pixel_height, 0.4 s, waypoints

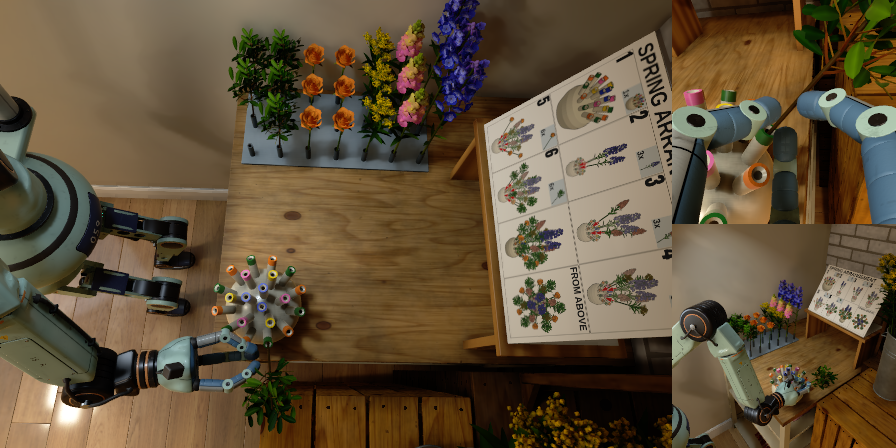R -115 786 22, 98 16 14, 2 60 -80, 16, tips 0 -11 145, 15 10 147, -16 11 148. Base. Camera 955, 4 95 32, 100 -4 0

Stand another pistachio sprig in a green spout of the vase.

R231288210483479491501t500495501i499499499m502498499 B500500500
